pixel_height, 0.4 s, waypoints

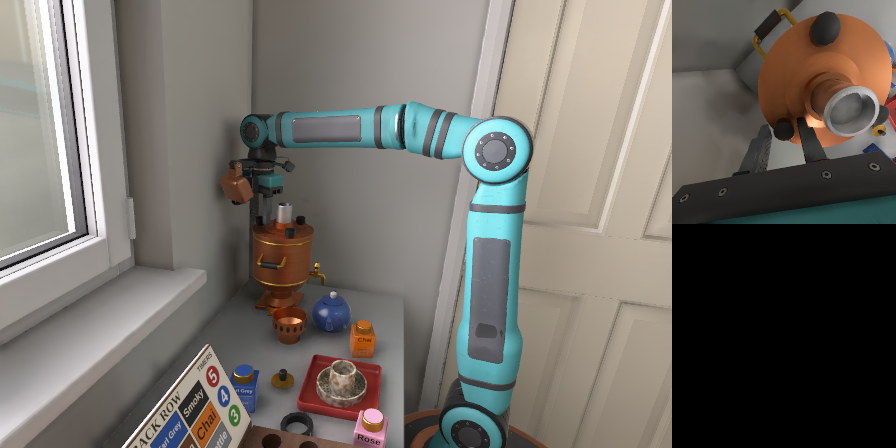R -175 317 1007, 0 100 0, 81 0 -59, 35. Camera 558, 2 30 95, 100 -8 0

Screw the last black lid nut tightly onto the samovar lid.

R260216242500395500500
